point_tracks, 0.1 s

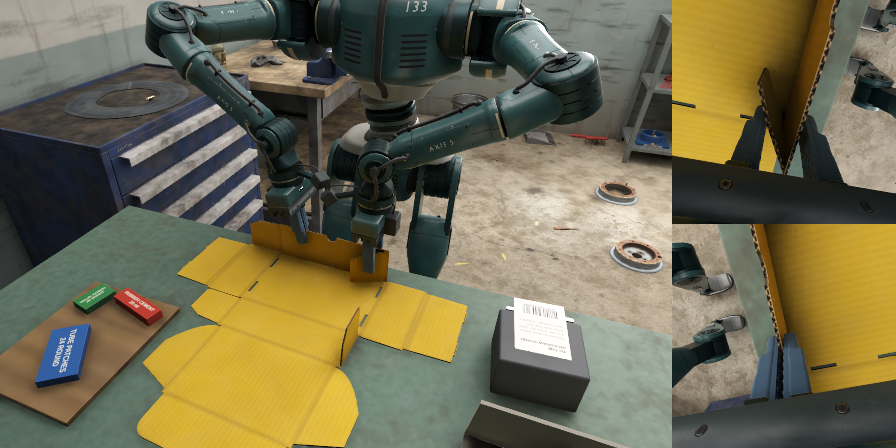R -67 24 936, 20 87 46, -40 50 -77, 3. L 70 70 884, 1 84 55, 40 -50 77, 29. Base. Camera 592, 0 -84 -55
0: (287.6, 181.1, 0.881)
1: (304.4, 232.0, 0.945)
2: (299.4, 237.8, 0.927)
10: (374.0, 206.0, 0.819)
11: (375.8, 252.7, 0.903)
12: (366.9, 267.2, 0.865)
base: (0.000, 0.000, 0.000)

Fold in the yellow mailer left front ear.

0: (288.2, 184.7, 0.885)
1: (304.6, 235.3, 0.949)
2: (300.3, 240.4, 0.933)
10: (368.7, 203.4, 0.826)
11: (368.9, 250.7, 0.908)
12: (361.5, 262.3, 0.878)
